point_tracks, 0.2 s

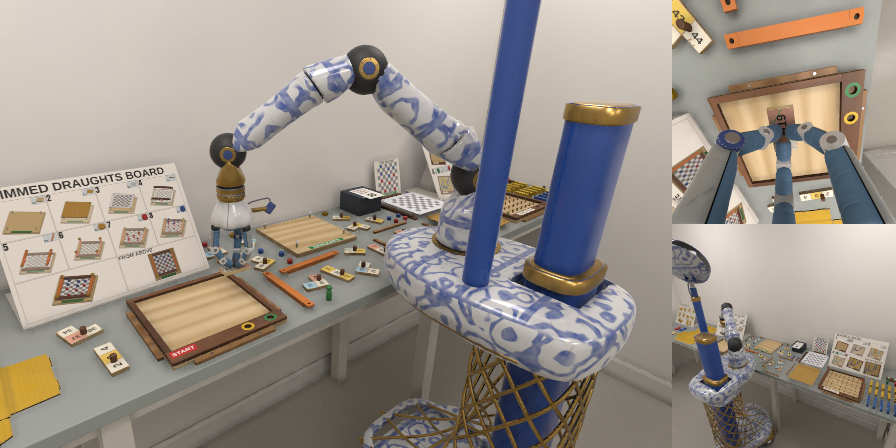R -230 84 969, -3 93 36, 1 37 -93, 6, tips 0 -11 145, 9 5 145, -10 6 145. Base. Camera 542, 3 -93 -36
0: (231.0, 210.2, 0.925)
1: (235.3, 257.4, 0.981)
2: (232.9, 262.5, 0.957)
3: (0.000, -0.011, 0.145)
4: (0.009, 0.005, 0.145)
5: (-0.010, 0.006, 0.145)
base: (0.000, 0.000, 0.000)

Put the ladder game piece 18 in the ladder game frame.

0: (213.5, 218.6, 0.896)
1: (217.9, 267.3, 0.948)
2: (216.1, 271.5, 0.930)
3: (0.000, 0.002, 0.138)
4: (-0.009, -0.005, 0.133)
5: (0.006, -0.004, 0.134)
